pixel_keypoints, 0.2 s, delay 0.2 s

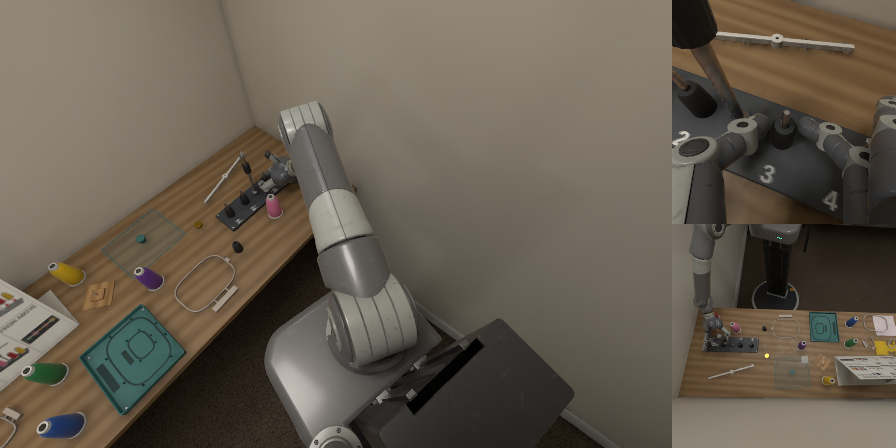R -287 -186 1199, -72 10 69, 35 -81 48, 29, tips 0 -27 176, 30 102 174, 0 25 178, -30 102 174. Base. Head -36 58. Camera 980, 0 -53 -85

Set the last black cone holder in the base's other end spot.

R446420498425438496433422501t500493500i500521485m500507500r500516489 B500500500
